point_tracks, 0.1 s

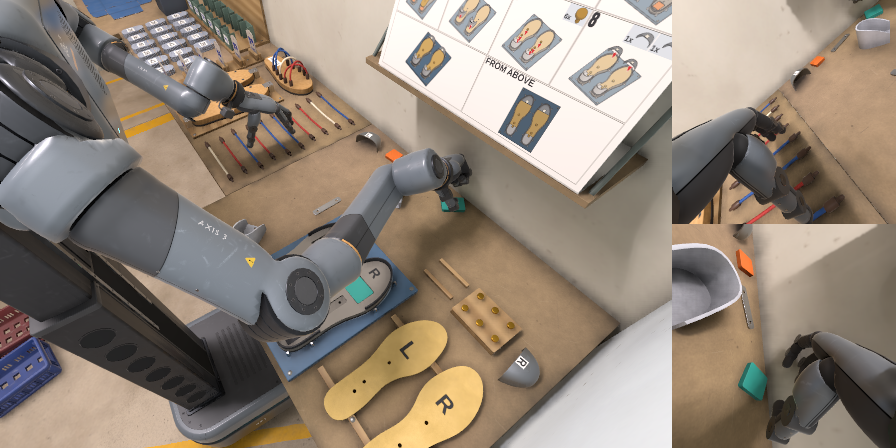R 277 -72 815, 59 54 60, 25 -83 50, 29, tips 17 15 108, 27 77 110, 6 44 74, -13 40 66. L -176 -238 955, 6 61 79, -86 44 -27, 96, tips 17 13 122, 29 -106 123, 6 -107 125, -18 -107 121. Base. Camera 1529, -6 -60 -79
0: (434.0, 157.2, 0.743)
1: (455.3, 200.1, 0.802)
2: (457.1, 183.2, 0.827)
3: (0.017, 0.015, 0.108)
4: (0.027, 0.077, 0.110)
5: (0.006, 0.044, 0.074)
6: (-0.013, 0.040, 0.066)
10: (259.4, 94.3, 0.860)
11: (249.4, 142.4, 0.940)
12: (288.7, 126.5, 0.971)
13: (0.017, 0.013, 0.122)
14: (0.029, -0.106, 0.123)
15: (0.006, -0.107, 0.125)
16: (-0.018, -0.107, 0.121)
base: (0.000, 0.000, 0.000)

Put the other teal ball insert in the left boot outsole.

0: (434.9, 158.1, 0.751)
1: (457.4, 199.4, 0.810)
2: (458.5, 182.5, 0.835)
4: (0.026, 0.078, 0.109)
5: (0.006, 0.044, 0.075)
10: (259.3, 94.2, 0.860)
11: (249.3, 142.3, 0.939)
12: (288.6, 126.4, 0.971)
